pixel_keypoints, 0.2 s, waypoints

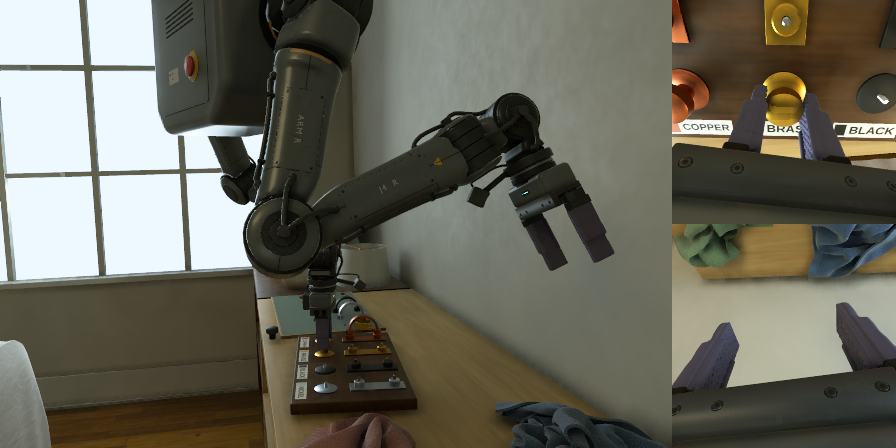R 333 43 722, 42 90 -11, -14 19 97, 94. L -27 276 1229, 3 99 9, -12 10 -99, 33. Base. Camera 448, -3 -100 -9

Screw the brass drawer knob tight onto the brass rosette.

R697431499763537499715553500 L486597499479678499494666500 B500500500
